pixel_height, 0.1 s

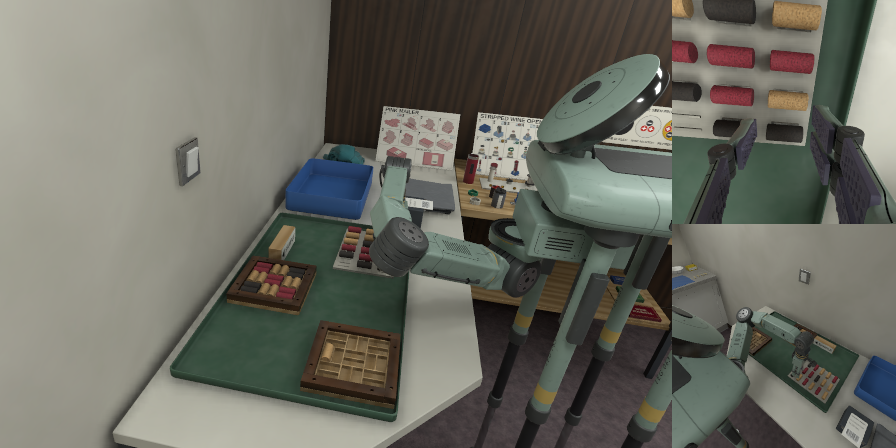R 194 662 1136, 0 100 -1, 99 0 -11, 50. Base. Camera 741, 3 46 89, 100 -6 0

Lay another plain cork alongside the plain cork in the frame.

R387245077501509500500 B500500500
